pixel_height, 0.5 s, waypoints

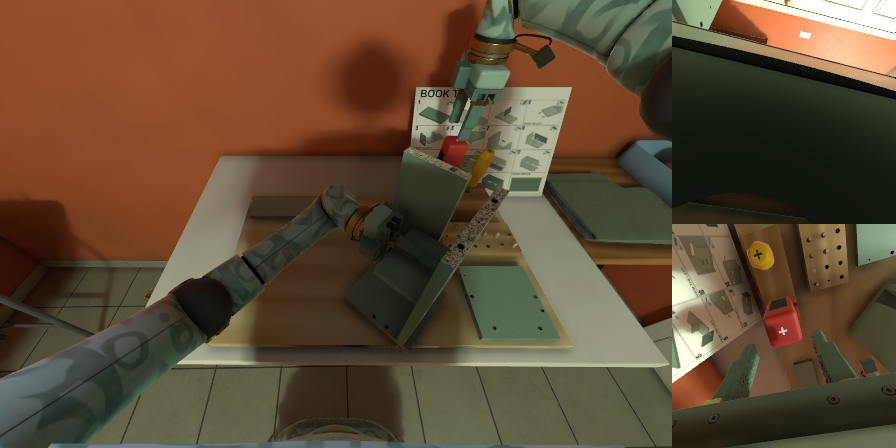R 258 275 498, -1 100 -1, -5 -1 -100, 60. L 152 367 212, 74 -1 -68, -3 -100 -1, 15. Base. Head 0 50. Camera 555, 0 77 64, 100 0 0

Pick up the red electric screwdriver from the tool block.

R458127270501496499500 L436259217532498471486 B500500500
